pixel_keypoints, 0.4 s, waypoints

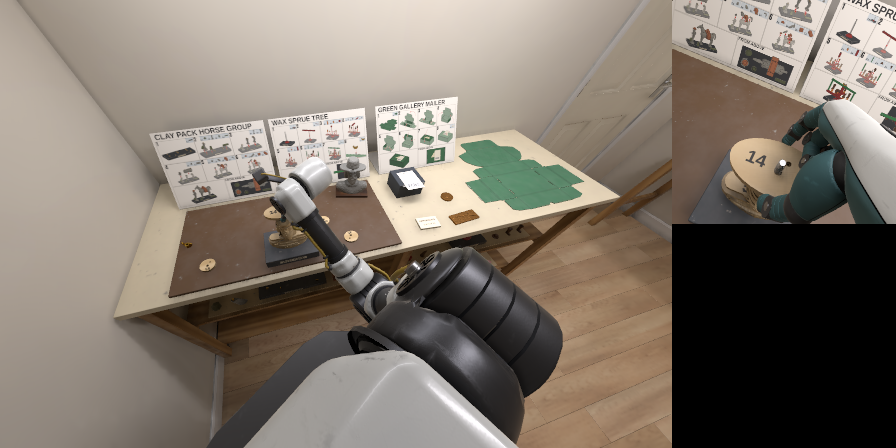R -159 -44 664, -34 68 65, -26 -74 62, 37, tips 16 11 125, 15 82 126, 6 44 68, -10 42 60, -21 41 55. Base. Head -45 50. Camera 694, 0 -64 -77

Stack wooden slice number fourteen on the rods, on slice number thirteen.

R455438528448491533446477517t500511499i501489499m500500499r500500499l500500499 B500500500 E500500
